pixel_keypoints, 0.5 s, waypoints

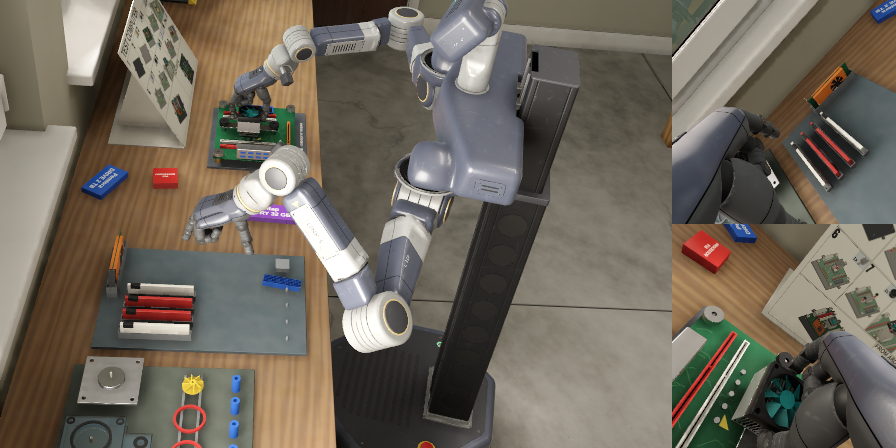R -223 -277 2117, -11 74 66, -99 -5 -11, 37, tips 15 11 124, 14 79 124, 6 45 63, -10 43 56, -22 42 50. L -216 33 1508, -12 75 66, 98 21 -7, 72, tips 15 13 123, 15 -106 123, 6 -43 74, -10 -40 66, -21 -39 59. Base. Camera 1293, 11 -74 -66

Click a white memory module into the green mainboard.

R415271496425332497400330496t500495500i501506501m500500508r500496506l500498504 L384450499408534499356517500t500500500i500499500m500500500r500500500l501500499 B500500500
